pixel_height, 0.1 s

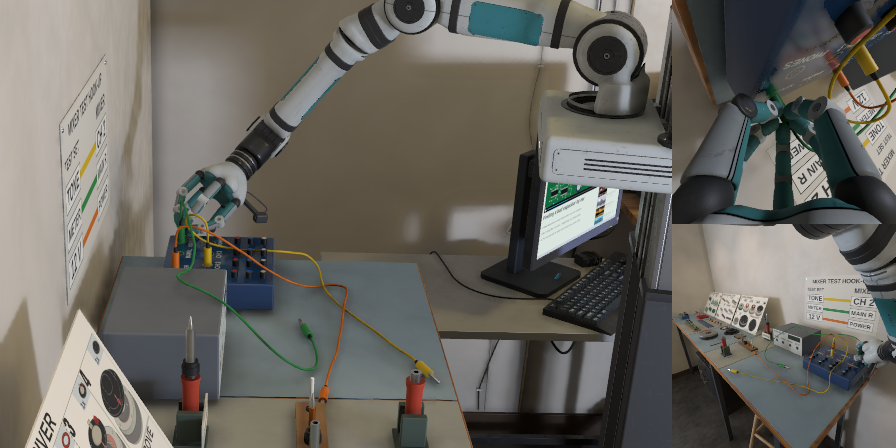R -244 767 1927, -55 51 -66, -32 -86 -40, 13, tips 0 -15 145, 13 -4 145, 9 11 145, -10 11 145, -13 -4 145. Camera 853, 2 36 93, 100 -5 0

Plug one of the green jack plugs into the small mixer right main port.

R187222087500500500513t500495501i507498502m504507502r497507502l493498502
